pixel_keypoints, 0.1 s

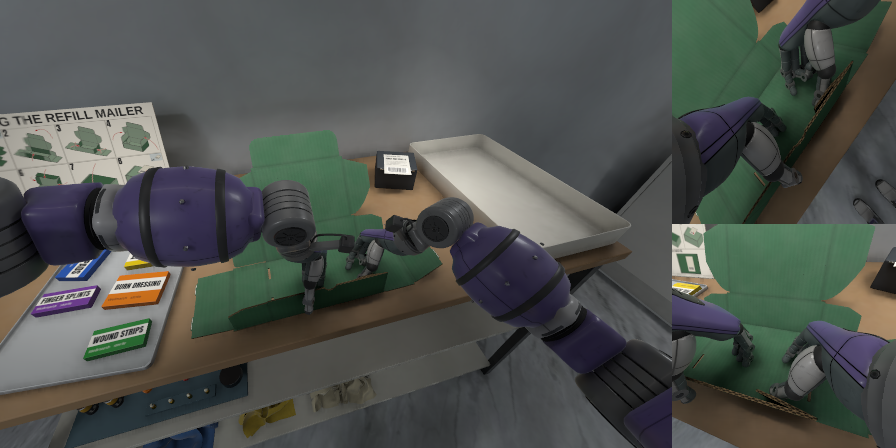R 38 103 559, -48 82 30, -27 -47 84, 24, tips 16 20 125, 15 75 125, 6 43 75, -10 40 66. L -43 133 515, -4 93 36, -13 36 -93, 69, tips 15 -5 124, 21 -89 125, 4 -88 125, -12 -89 121. Base. Head -4 42. Camera 475, 0 -74 -67

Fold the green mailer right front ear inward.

R547502504520582498512560508t500498500i500500500m500500500r500500500 L477523522471630504481588519t500498501i500482497m500499500r500500500 B500500500
